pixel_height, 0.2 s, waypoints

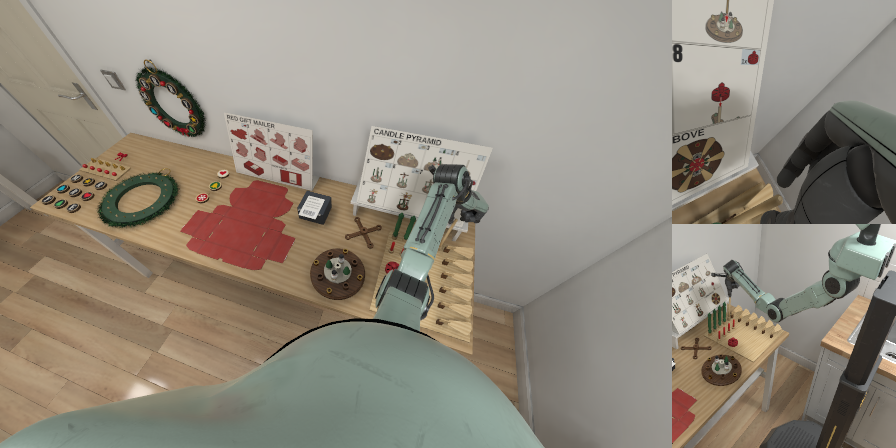R 417 714 554, 0 100 0, 98 0 20, 14, tips 19 33 149, 20 80 150, 8 52 89, -13 48 80. Base. Camera 936, 0 80 60, 100 0 0

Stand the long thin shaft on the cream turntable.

R455220206501500500495t500505500i500497500m500500500r500500500
